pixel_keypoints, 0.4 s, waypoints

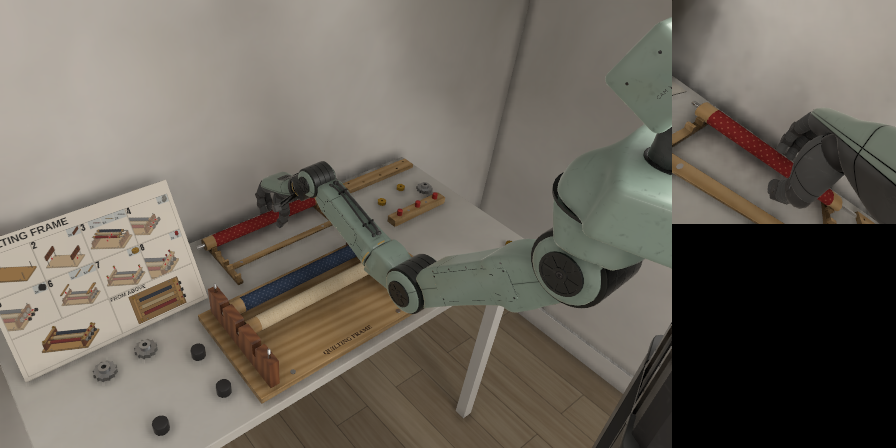R -167 -26 1559, -16 66 74, -59 -66 46, 44, tips 19 25 148, 31 87 150, 8 88 150, -14 49 79. Base. Camera 1871, 4 -77 -63

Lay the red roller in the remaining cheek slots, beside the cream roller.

R437430519440489519425461519t500500500i500499500m500499500r500500500 B500500500
